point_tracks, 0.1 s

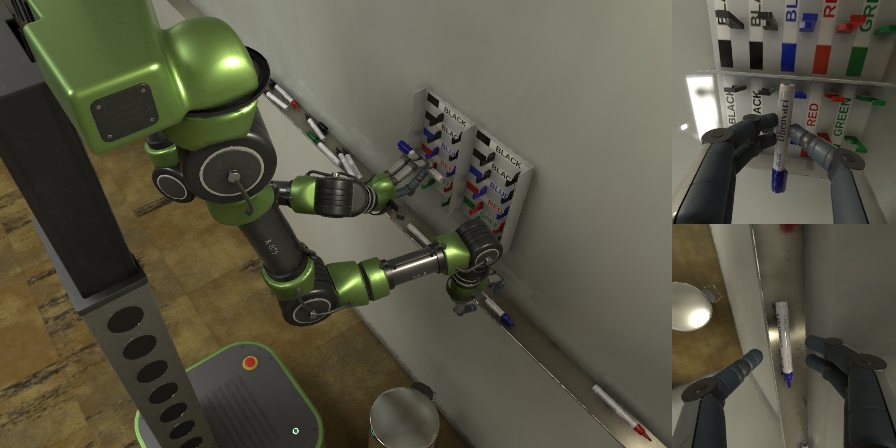R 326 161 1335, 46 32 83, 68 -73 -10, 46, tips 0 -32 146, 12 31 146, -12 31 147. L 188 -120 1286, 83 -49 27, 9 60 80, 9, tips 0 13 145, 12 -14 145, -12 -14 145. Base. Camera 1153, -2 -66 -75
0: (466.0, 282.4, 1.236)
1: (470.9, 305.9, 1.338)
2: (491.8, 284.6, 1.331)
3: (0.000, -0.032, 0.146)
4: (0.012, 0.031, 0.146)
5: (-0.012, 0.031, 0.147)
10: (377.5, 193.6, 1.253)
11: (422.6, 171.5, 1.298)
12: (423.0, 162.3, 1.274)
13: (0.000, 0.013, 0.145)
14: (0.012, -0.014, 0.145)
15: (-0.012, -0.014, 0.145)
base: (0.000, 0.000, 0.000)

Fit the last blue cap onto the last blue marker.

0: (466.1, 282.4, 1.236)
1: (470.9, 305.9, 1.338)
2: (491.9, 284.6, 1.331)
10: (378.3, 193.4, 1.255)
11: (423.4, 170.0, 1.295)
12: (423.7, 163.7, 1.279)
13: (0.000, -0.002, 0.138)
14: (0.012, -0.001, 0.140)
15: (-0.012, -0.001, 0.140)
